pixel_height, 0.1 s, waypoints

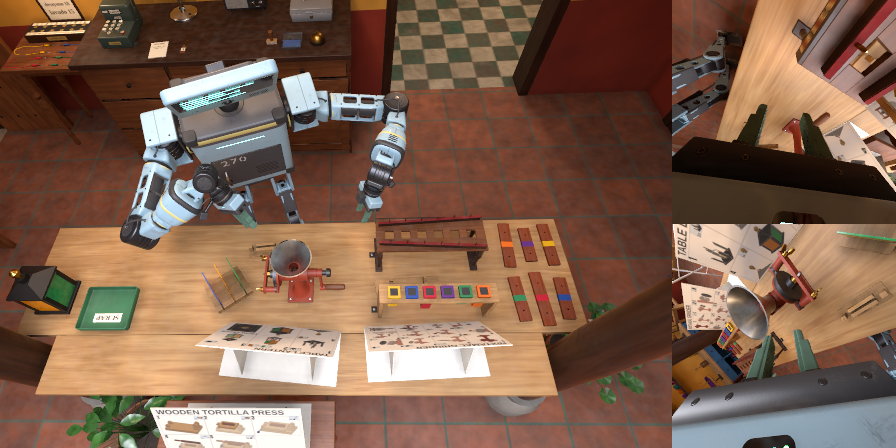R -339 1088 661, 47 84 -28, -72 54 43, 28. L 34 1233 780, -28 95 -16, 31 -7 -95, 46. Base. Camera 1454, -4 86 51, 100 5 0

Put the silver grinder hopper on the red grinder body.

R247221368501500501500 L361213219499500500500 B500500500
